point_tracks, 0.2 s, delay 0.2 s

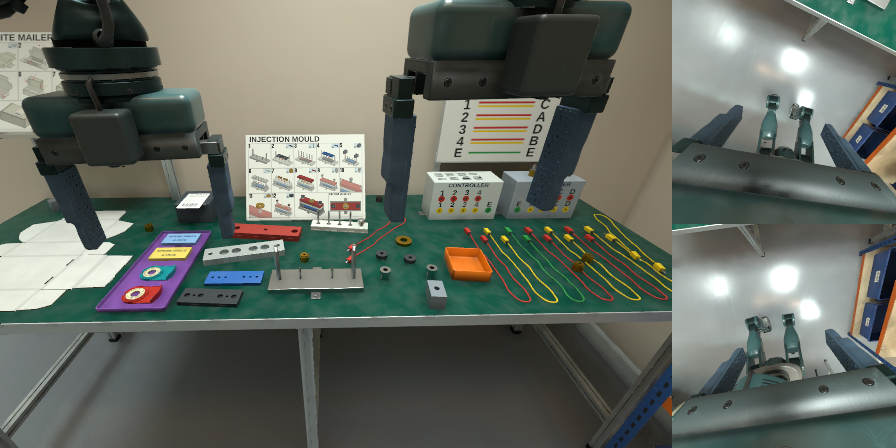R 103 -20 240, 0 87 50, 99 -8 13, 110. L -167 4 302, 0 87 50, 99 -8 13, 110. Base. Head -9 30. Camera 547, 0 -87 -50
0: (515.5, 4.2, 0.181)
1: (388.0, 201.7, 0.232)
2: (548.1, 190.6, 0.249)
10: (117.1, 92.4, 0.243)
11: (230.6, 222.3, 0.311)
12: (85.6, 233.1, 0.293)
base: (0.000, 0.000, 0.000)
head: (-0.153, 0.518)

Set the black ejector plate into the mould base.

0: (515.5, 3.5, 0.181)
1: (387.9, 201.2, 0.232)
2: (548.0, 190.1, 0.249)
10: (117.1, 91.9, 0.243)
11: (230.6, 222.0, 0.311)
12: (85.5, 232.8, 0.293)
base: (0.015, 0.008, -0.005)
